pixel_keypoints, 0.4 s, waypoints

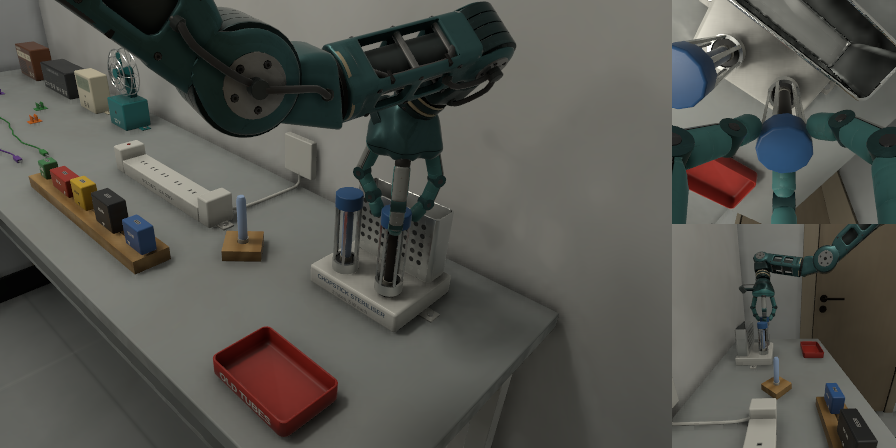R 80 -13 714, -4 86 51, 80 33 -50, 38, tips 0 -27 151, 24 14 153, -23 14 152. Base. Camera 1352, 4 -86 -51

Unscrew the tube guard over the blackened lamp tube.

R568356502549465521570504479t500493501i505503499m494503500 B501500500
